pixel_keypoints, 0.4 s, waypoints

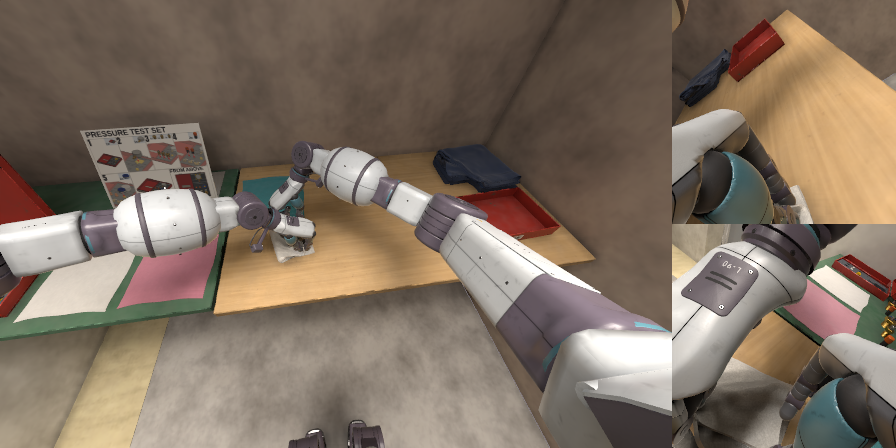R -164 -8 833, 9 69 72, -93 32 -20, 16, tips 21 33 153, 23 83 155, 8 54 93. L -110 78 795, 1 56 83, -96 23 -14, 0, tips 22 -44 154, 25 -65 155, 9 -56 78. Base. Camera 699, 0 -64 -77

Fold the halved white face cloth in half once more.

R437459493454493495442500495t500500500i500500500m500500500 L462504500t501482494i502517494m500500500 B500500500
